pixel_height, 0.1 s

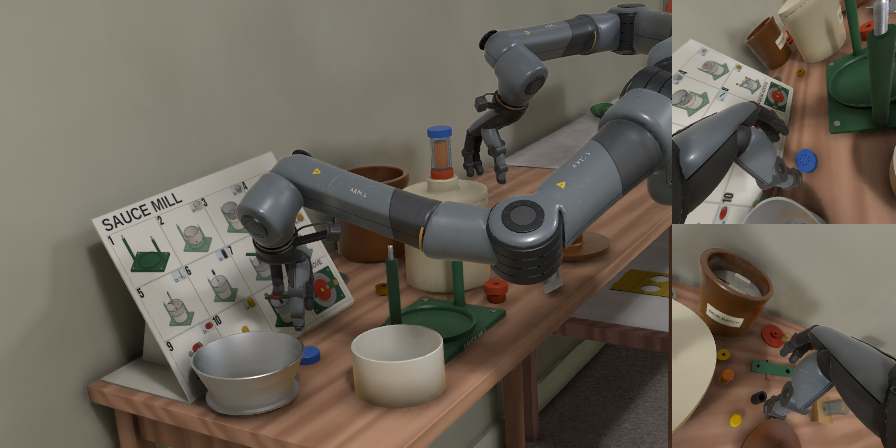R 243 499 1890, 1 100 -2, -44 2 90, 70, tips 17 3 124, 27 90 125, 6 90 125, -13 40 66. L -107 578 1460, 0 100 0, -5 0 -100, 57, tips 17 -10 124, 27 -83 125, 6 -84 124, -13 -40 67. Camera 660, -3 29 96, 100 9 0

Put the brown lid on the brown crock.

R519181139501512499501t500500500i500500500m500500500r500500499 L299310082500500500501t500500500i500500500m500500500r500500499
